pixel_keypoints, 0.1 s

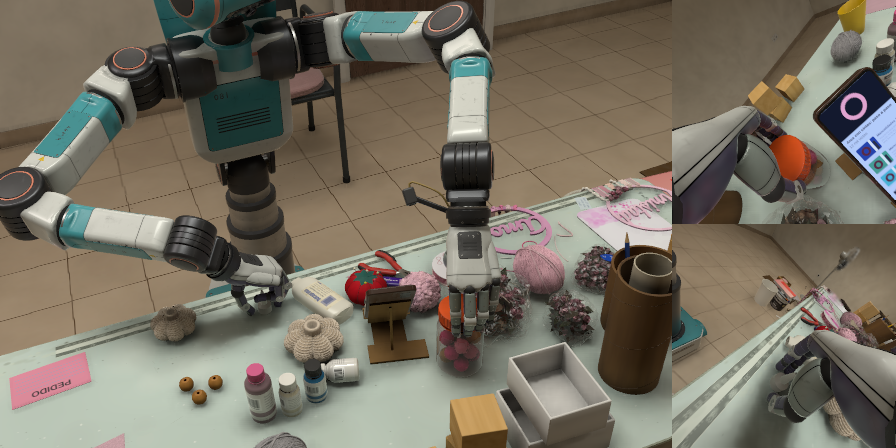R -131 143 1286, 8 81 59, 87 -34 35, 33, tips 15 22 122, 24 69 123, 6 71 123, -9 31 79, -18 32 70. L 188 131 1089, 7 77 63, 4 -63 77, 64, tips 14 -7 123, 21 -86 123, 4 -87 123, -12 -80 120, -28 -78 107. Camera 876, -8 -81 -59

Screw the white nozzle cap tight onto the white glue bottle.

R417540499416624501438610498t500504500i500493500m500495500r500500500l500500501 L623539500617596502623659498t500505499i500495500m500495500r500494500l500494499
